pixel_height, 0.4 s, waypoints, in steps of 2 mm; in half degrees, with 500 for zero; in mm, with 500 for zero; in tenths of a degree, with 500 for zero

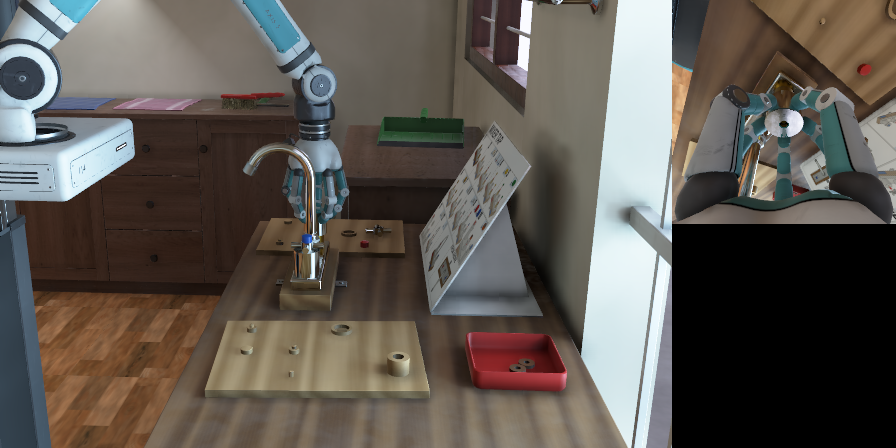R -40 436 1463, 0 100 0, 93 0 -37, 39, tips 0 -28 146, 26 -8 146, 16 22 146, -16 22 146, -26 -8 146. Base. Camera 1352, 0 30 95, 100 0 0

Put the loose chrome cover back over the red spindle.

R314214457500500500485t500514493i479505490m488484490r511483490l521505489 B500500500
